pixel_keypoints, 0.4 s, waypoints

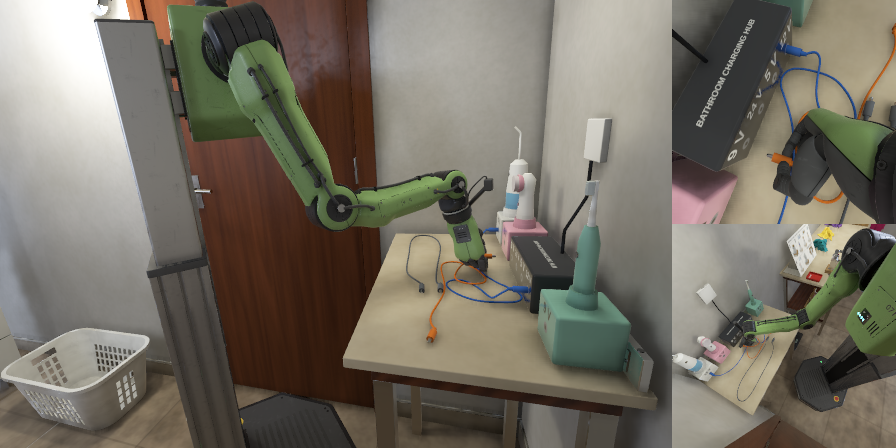R 371 86 835, 60 45 66, -11 86 -49, 1, tips 17 34 107, 18 56 109, 6 44 66, -10 42 59. Base. Camera 373, -9 -96 -27

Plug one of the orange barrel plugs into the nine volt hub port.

R632517501649546497649553501t500504499i500495498m500500499r500500500 B500500500
